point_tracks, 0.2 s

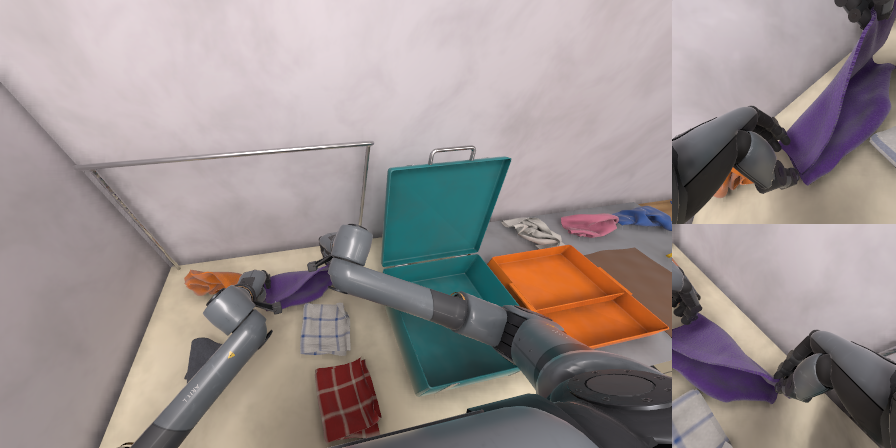R -18 112 660, 0 71 71, -35 -66 66, 0, tips 15 40 124, 24 52 125, 6 52 126, -13 48 121. L -213 208 663, -2 63 78, 12 77 -63, 36, tips 17 -21 124, 26 -74 125, 6 -74 124, -15 -74 121. Base. Head -10 45. Camera 682, 0 -71 -71
0: (327.9, 233.7, 0.575)
1: (330.1, 263.7, 0.653)
2: (327.9, 258.5, 0.666)
3: (0.015, 0.040, 0.124)
4: (0.024, 0.052, 0.125)
5: (0.006, 0.052, 0.126)
6: (-0.013, 0.048, 0.121)
10: (252.2, 275.0, 0.570)
11: (262.4, 302.8, 0.645)
12: (263.9, 284.3, 0.680)
13: (0.017, -0.021, 0.124)
14: (0.026, -0.074, 0.125)
15: (0.006, -0.074, 0.124)
16: (-0.015, -0.074, 0.121)
base: (0.000, 0.000, 0.000)
head: (-0.174, 0.786)

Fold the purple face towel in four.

0: (327.8, 233.7, 0.575)
1: (330.0, 263.8, 0.653)
2: (327.8, 258.5, 0.666)
3: (0.019, 0.061, 0.116)
4: (0.023, 0.041, 0.120)
5: (0.006, 0.043, 0.122)
6: (-0.012, 0.048, 0.121)
10: (259.0, 282.6, 0.573)
11: (268.9, 306.9, 0.655)
12: (268.2, 288.4, 0.686)
13: (0.017, -0.020, 0.124)
14: (0.026, -0.073, 0.125)
15: (0.006, -0.073, 0.124)
